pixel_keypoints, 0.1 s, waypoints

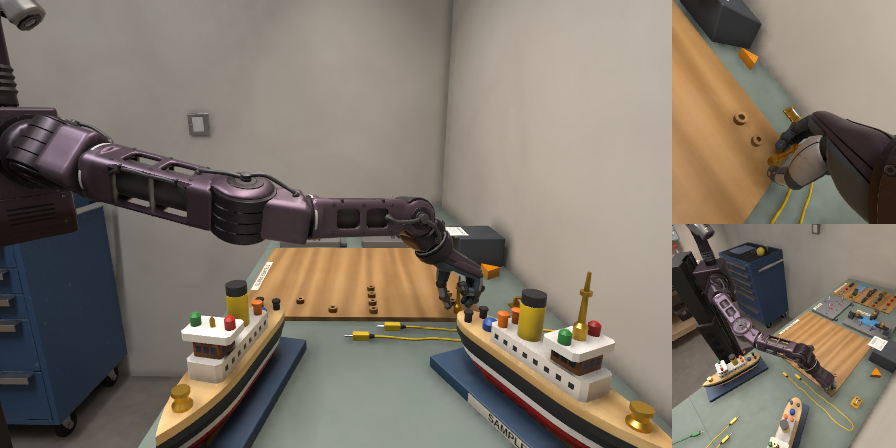R 221 142 718, 6 96 27, 97 -12 20, 22, tips 13 22 104, 20 57 105, 5 57 105, -8 34 56, -18 33 50. Base. Camera 357, -1 -97 -26

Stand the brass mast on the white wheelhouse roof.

R621525502610620503629616501t500502500i500499500m500498500r500500500l500500500 B500500500
